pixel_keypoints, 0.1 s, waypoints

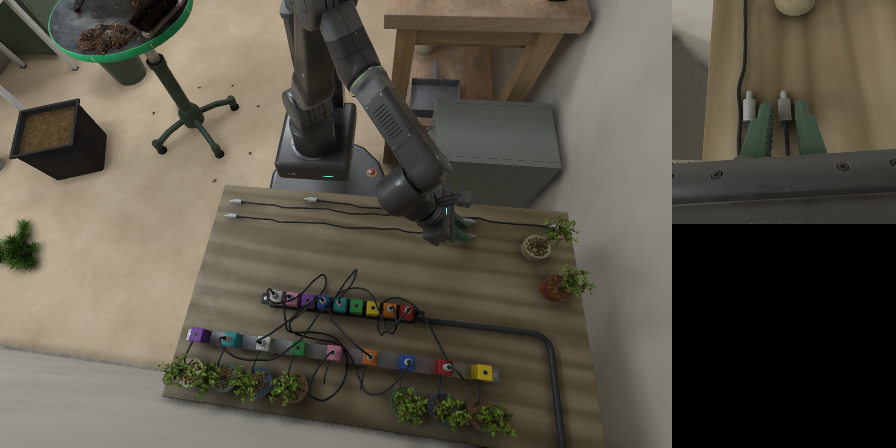R 285 17 756, 75 35 57, -12 91 -39, 20. Base. Camera 740, -7 -41 -91

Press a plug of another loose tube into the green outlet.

R594483515624507508625519518 B500500500
